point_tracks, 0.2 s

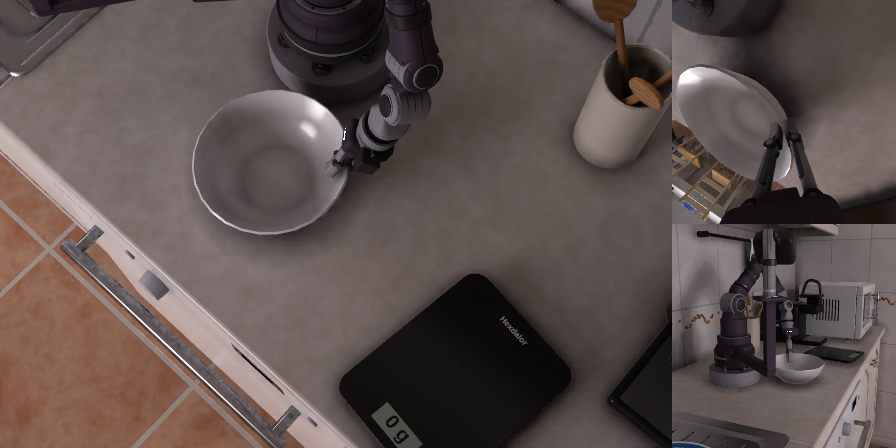R 6 -66 1121, -34 29 89, 93 23 28, 4. Camera 1994, -3 -36 -93
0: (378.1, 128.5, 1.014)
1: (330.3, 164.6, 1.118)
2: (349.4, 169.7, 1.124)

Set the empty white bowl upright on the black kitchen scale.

0: (379.8, 118.4, 0.988)
1: (331.9, 156.8, 1.092)
2: (347.9, 161.1, 1.098)
